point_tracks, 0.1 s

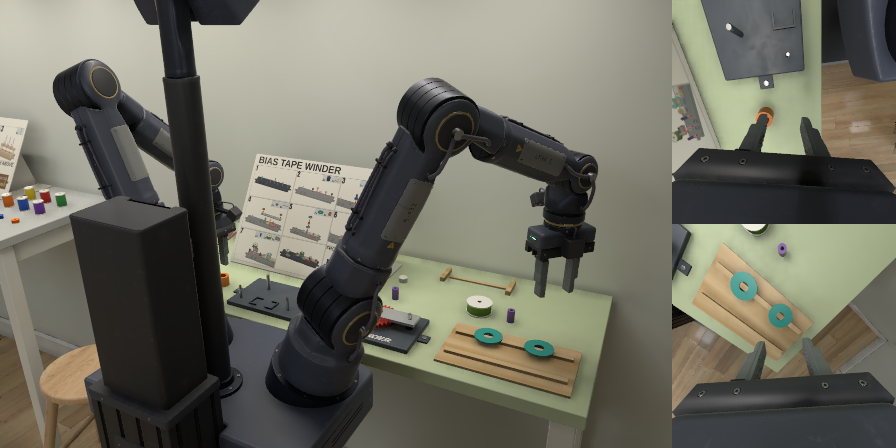R 402 117 1065, 2 93 37, 96 -12 25, 50. L -288 95 1375, 3 93 37, -66 30 -69, 45. Base. Camera 663, -2 -93 -37
0: (561.1, 225.9, 1.021)
1: (536.7, 289.1, 1.056)
2: (569.3, 283.5, 1.074)
10: (208.2, 215.7, 1.330)
11: (202.8, 267.5, 1.352)
12: (224.6, 258.1, 1.397)
base: (0.000, 0.000, 0.000)

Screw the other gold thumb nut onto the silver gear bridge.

0: (561.1, 225.9, 1.021)
1: (536.8, 289.2, 1.056)
2: (569.4, 283.6, 1.073)
10: (192.4, 214.4, 1.344)
11: (189.4, 266.4, 1.362)
12: (206.9, 255.8, 1.415)
